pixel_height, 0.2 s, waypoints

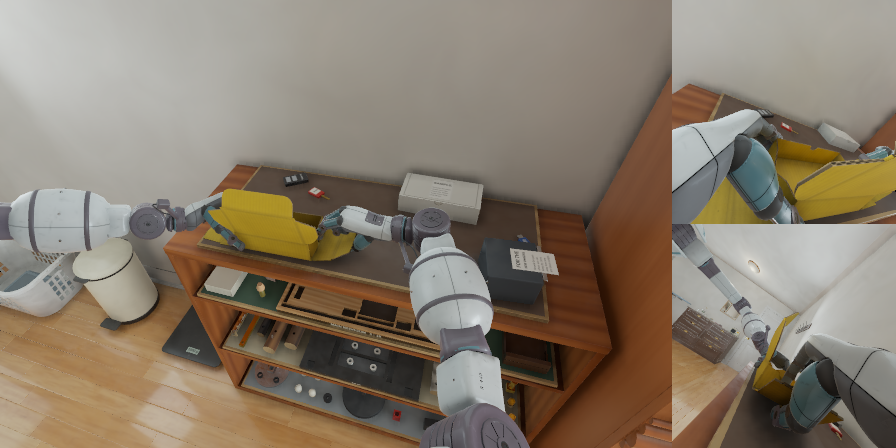R -51 661 662, -69 69 23, -66 -72 20, 20, tips 21 27 153, 23 81 153, 8 55 93. L -256 669 741, 86 44 -24, -30 6 -95, 107, tips 17 13 151, 29 -117 157, 6 -112 155. Base. Camera 715, -3 68 74, 100 5 0

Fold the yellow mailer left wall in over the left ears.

R325240054500500500503t500501500i499509501m500500500 L252225041502500508487t500484503i500502501m500517498 B500500500
